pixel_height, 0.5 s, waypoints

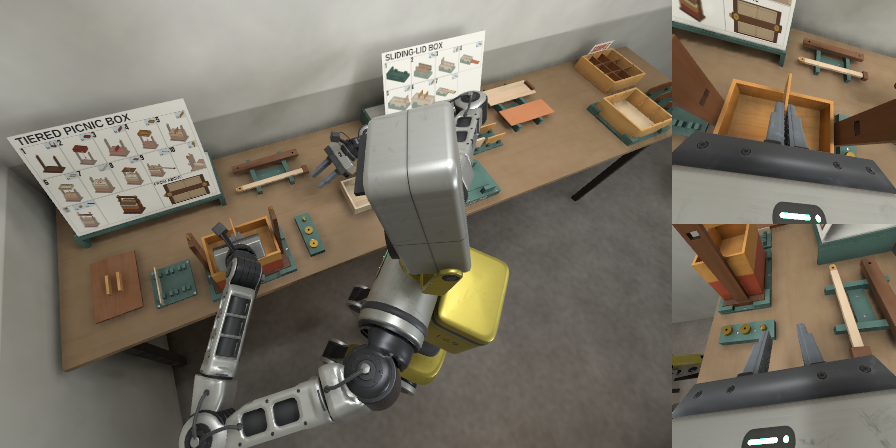R -7 831 625, -72 57 -40, -49 0 87, 36. L -219 779 384, -31 63 71, 91 0 40, 3. Base. Camera 958, 5 87 49, 100 -6 0

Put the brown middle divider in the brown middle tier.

R317178127 L237238172505500502497 B500500500
